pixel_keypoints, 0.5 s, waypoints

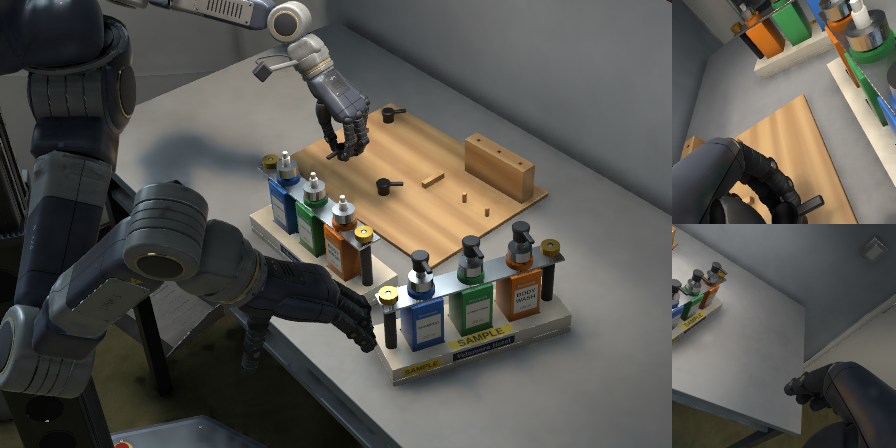R -34 125 1084, 7 77 63, 92 -29 26, 96, tips 15 -12 123, 21 106 124, 4 106 125, -13 107 122, -28 104 102. L 11 -131 1840, 7 78 63, -74 -38 55, 16, tips 15 -31 124, 24 -62 125, 6 -62 124, -10 -40 61, -21 -39 56. Base. Camera 1160, -7 -77 -63

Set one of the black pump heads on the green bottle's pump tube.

R455549500 L483288435485378435494385439t502484495i498509497m500507497r500499495l500499497 B500500500
